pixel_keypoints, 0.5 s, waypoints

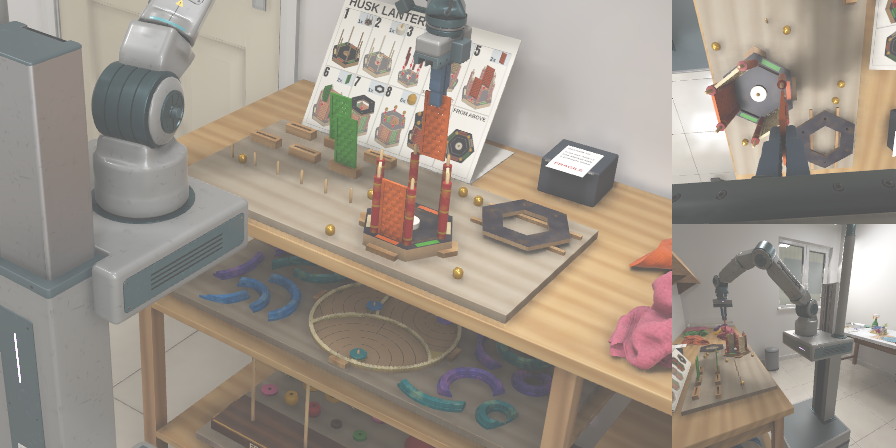R 176 -218 1931, -5 87 49, 58 -38 72, 4. Base. Camera 1027, 5 -87 -50

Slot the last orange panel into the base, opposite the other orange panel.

R603272519594370519599365517 B500500500
